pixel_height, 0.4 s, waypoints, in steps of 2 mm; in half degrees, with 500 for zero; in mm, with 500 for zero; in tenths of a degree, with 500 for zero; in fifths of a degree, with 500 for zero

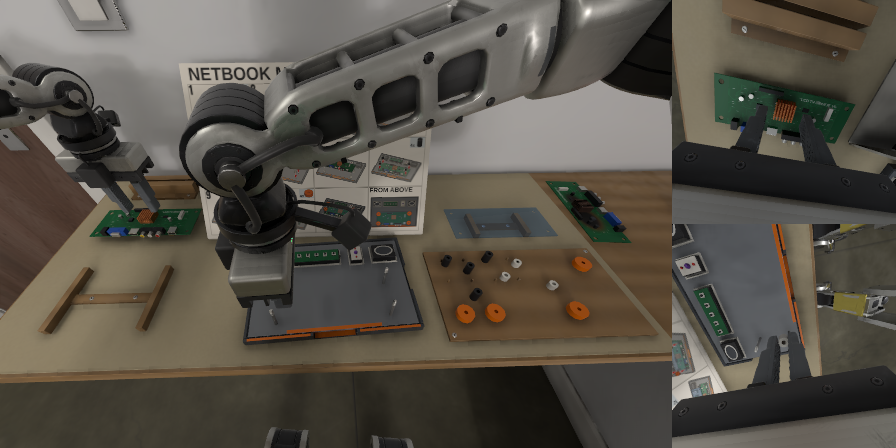R -66 305 166, 1 100 0, 8 0 -100, 12. L -377 349 375, 0 100 0, 100 0 3, 41. Base. Head 4 47. Camera 1255, 0 73 68, 100 0 0

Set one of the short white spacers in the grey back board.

R264299470500500501497 L139204453 B500500500
